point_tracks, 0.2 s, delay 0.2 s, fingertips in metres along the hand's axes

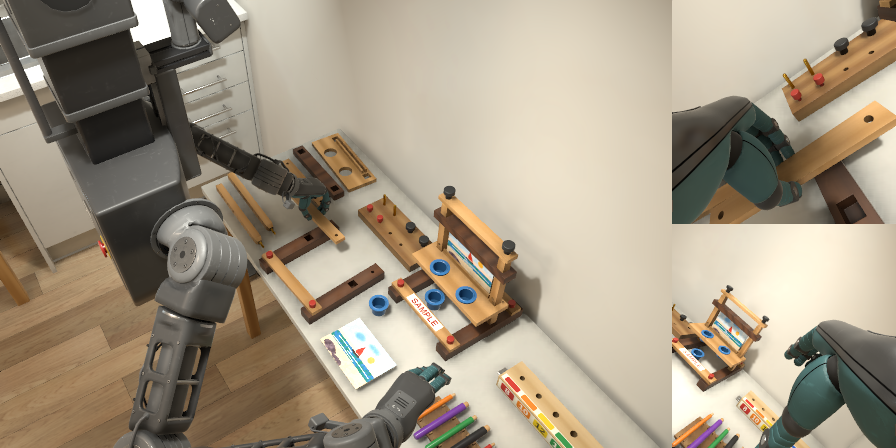R 128 295 1075, 29 38 88, 56 -81 17, 96, tips 15 -12 123, 21 106 124, 4 106 125, -13 107 122. L -55 -32 1795, 9 65 76, -82 48 -31, 25, tips 15 -24 124, 23 -65 125, 6 -64 125, -10 -43 56. Base. Camera 1366, -3 -68 -73
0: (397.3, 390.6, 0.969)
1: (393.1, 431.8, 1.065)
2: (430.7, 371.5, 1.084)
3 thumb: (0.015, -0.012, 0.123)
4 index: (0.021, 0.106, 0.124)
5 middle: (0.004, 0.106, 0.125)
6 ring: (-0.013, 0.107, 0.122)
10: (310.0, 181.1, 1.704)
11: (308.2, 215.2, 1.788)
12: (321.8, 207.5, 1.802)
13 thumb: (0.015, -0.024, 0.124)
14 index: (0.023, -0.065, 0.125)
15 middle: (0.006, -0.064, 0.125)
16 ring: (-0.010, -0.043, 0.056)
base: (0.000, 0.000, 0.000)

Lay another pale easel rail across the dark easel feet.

0: (397.3, 390.8, 0.969)
1: (393.1, 431.9, 1.065)
2: (430.7, 371.6, 1.085)
10: (335.0, 198.9, 1.647)
11: (334.2, 232.0, 1.733)
12: (343.4, 226.4, 1.742)
13 thumb: (0.016, -0.040, 0.121)
14 index: (0.022, -0.058, 0.123)
15 middle: (0.006, -0.057, 0.122)
16 ring: (-0.011, -0.043, 0.056)
